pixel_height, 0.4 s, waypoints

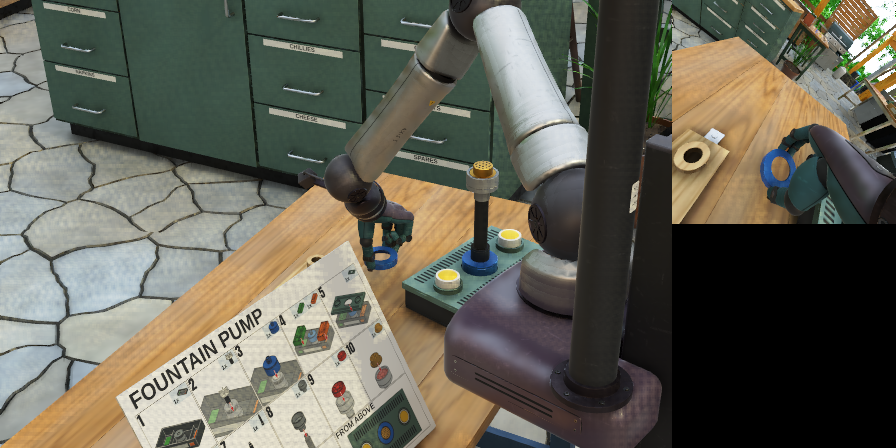R 36 963 1543, 0 100 0, 55 0 84, 50, tips 15 15 124, 25 80 125, 7 80 125, -9 34 67, -19 34 61. Base. Camera 1017, -2 50 86, 100 4 0

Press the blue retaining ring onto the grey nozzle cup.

R381240084500498500485t507555474i496467491m499470490r500500500l502500501 B500500500
